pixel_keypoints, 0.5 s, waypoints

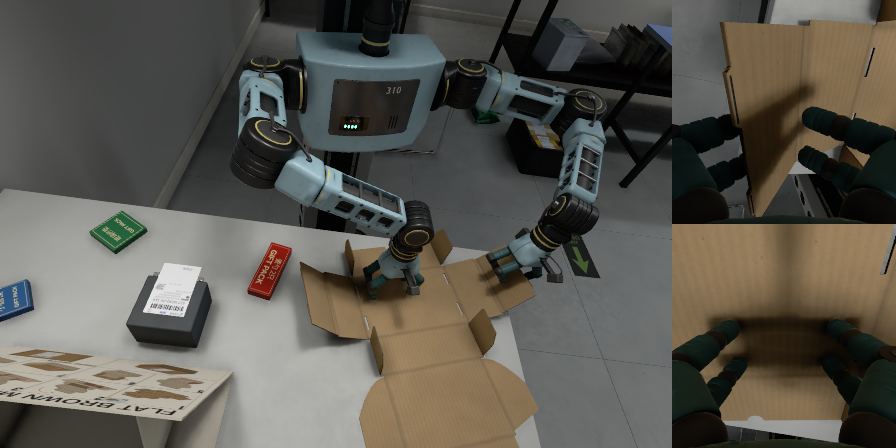R 123 144 899, -11 65 75, -97 9 -22, 71, tips 19 -44 129, 19 43 129, -19 43 129, -19 -43 129. L 387 125 916, -36 66 66, -91 -8 -41, 24, tips 19 20 109, 19 -20 109, -19 -20 109, -19 19 109. Base. Camera 770, 11 -65 -75

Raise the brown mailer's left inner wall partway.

R562551511565593508535599512t500502501i500498501m500498501r500499501 L680505406637558416649558415t500500500i500501500m500500500r500500500
